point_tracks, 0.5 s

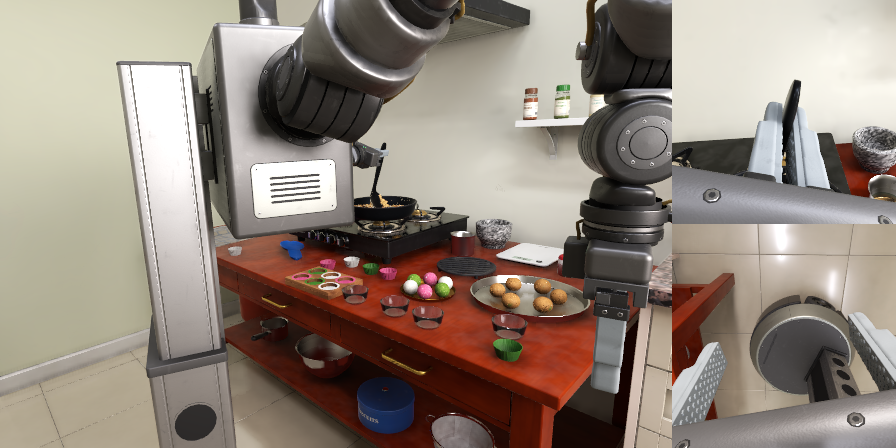R 274 128 424, 5 97 22, -56 21 -80, 92. L 164 -246 1446, 72 -18 67, 67 43 -61, 5. Base. Camera 451, -4 -98 -21
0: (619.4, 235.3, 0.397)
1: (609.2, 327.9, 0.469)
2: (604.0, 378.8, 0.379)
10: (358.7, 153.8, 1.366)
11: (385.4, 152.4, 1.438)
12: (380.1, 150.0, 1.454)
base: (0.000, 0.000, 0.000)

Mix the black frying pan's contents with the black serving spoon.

0: (618.8, 234.9, 0.397)
1: (608.7, 327.6, 0.469)
2: (603.4, 378.5, 0.379)
10: (359.2, 153.3, 1.420)
11: (384.6, 151.9, 1.493)
12: (380.2, 150.0, 1.506)
